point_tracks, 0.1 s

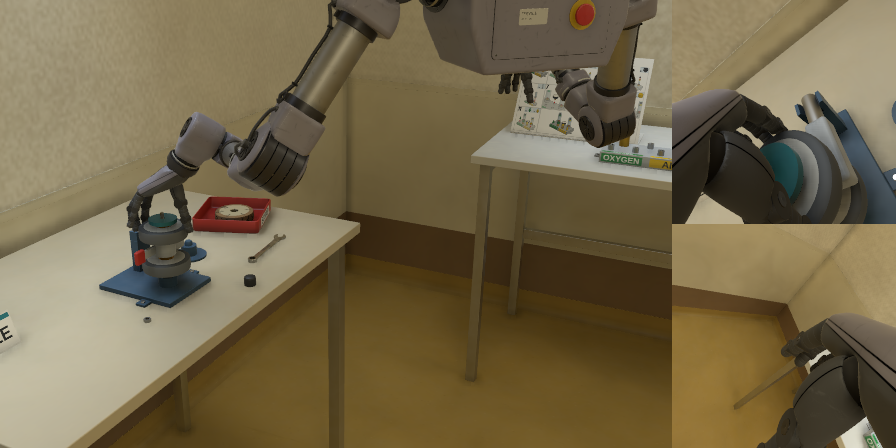R 451 -325 1925, 0 93 37, -33 -35 88, 96, tips 15 -12 123, 26 105 124, 5 106 125, -16 106 122, -40 102 103. L -355 2 1596, 1 96 29, 96 8 -28, 93, tips 15 9 124, 25 -98 126, 5 -101 126, -15 -96 122, -38 -94 107. Base. Camera 737, 0 -93 -37
0: (520.2, 43.8, 1.880)
1: (528.9, 97.4, 1.874)
2: (503.8, 88.1, 1.976)
3: (0.015, -0.012, 0.123)
4: (0.026, 0.105, 0.124)
5: (0.005, 0.106, 0.125)
6: (-0.016, 0.106, 0.122)
7: (-0.040, 0.102, 0.103)
10: (158.9, 167.2, 1.561)
11: (188.0, 226.1, 1.580)
12: (139.1, 221.7, 1.612)
13: (0.015, 0.009, 0.124)
14: (0.025, -0.098, 0.126)
15: (0.005, -0.101, 0.126)
16: (-0.015, -0.096, 0.122)
17: (-0.038, -0.094, 0.107)
base: (0.000, 0.000, 0.000)

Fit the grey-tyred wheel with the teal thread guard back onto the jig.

0: (520.1, 43.8, 1.880)
1: (528.9, 97.4, 1.874)
2: (503.7, 88.1, 1.976)
10: (158.5, 166.7, 1.561)
11: (184.4, 225.3, 1.582)
12: (141.9, 221.6, 1.610)
13: (0.016, -0.019, 0.128)
14: (0.024, -0.078, 0.127)
15: (0.005, -0.093, 0.126)
16: (-0.016, -0.093, 0.122)
